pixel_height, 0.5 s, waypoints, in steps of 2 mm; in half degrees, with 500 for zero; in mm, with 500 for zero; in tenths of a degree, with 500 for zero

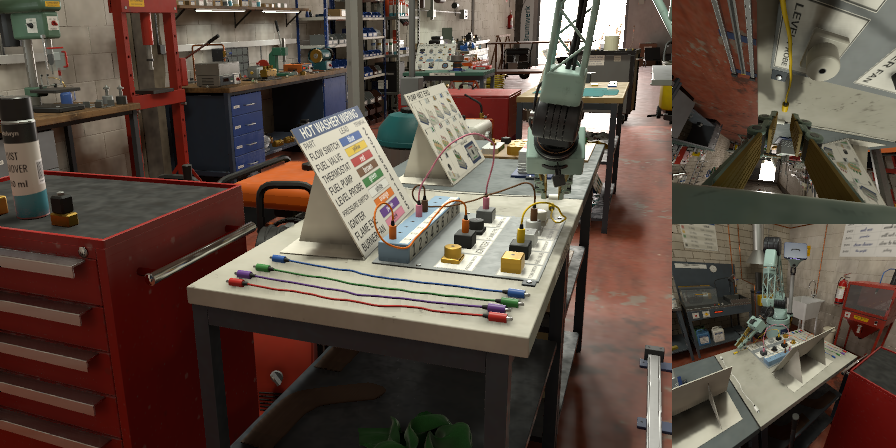R 515 393 1591, 24 62 75, -95 0 30, 27. Base. Camera 1315, -1 28 96, 100 3 0

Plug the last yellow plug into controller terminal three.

R551201443500497500500 B500500500
